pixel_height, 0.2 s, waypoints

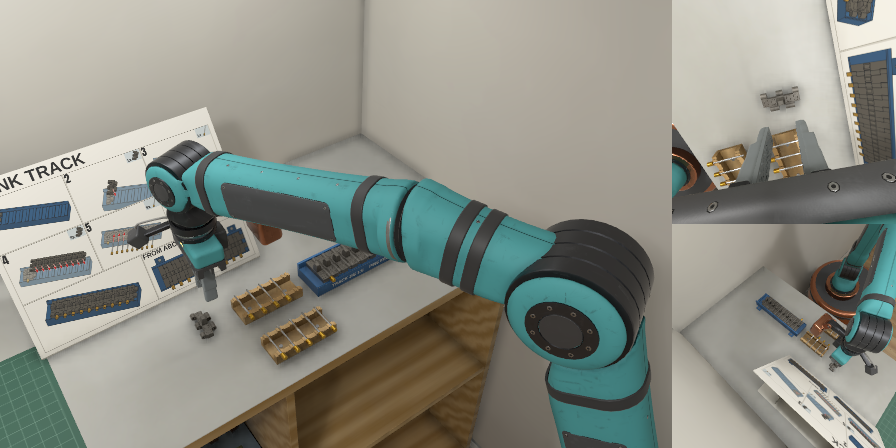R -219 734 726, 0 100 1, -52 0 85, 28. Camera 824, 0 64 77, 100 0 0

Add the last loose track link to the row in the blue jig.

R198300064500500501500
